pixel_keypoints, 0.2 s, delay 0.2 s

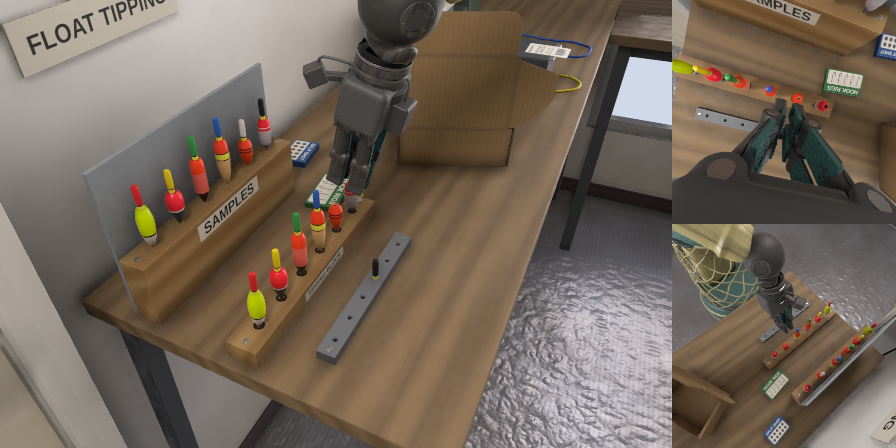R 19 -66 701, -20 69 70, 47 -56 68, 7. Camera 1333, -3 -78 -62

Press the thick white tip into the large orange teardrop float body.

R510309573488424569495413560
